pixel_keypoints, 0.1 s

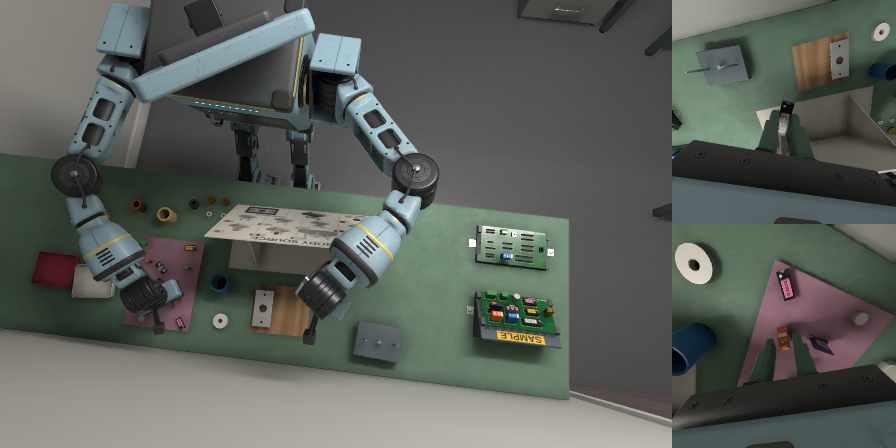R -471 217 1233, -1 23 97, -88 46 -11, 24. L -29 182 1013, -1 23 97, -85 -51 11, 14. Base. Camera 1302, 0 -23 -97

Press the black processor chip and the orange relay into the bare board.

R322607509 L486609500484609499491617501 B500500500
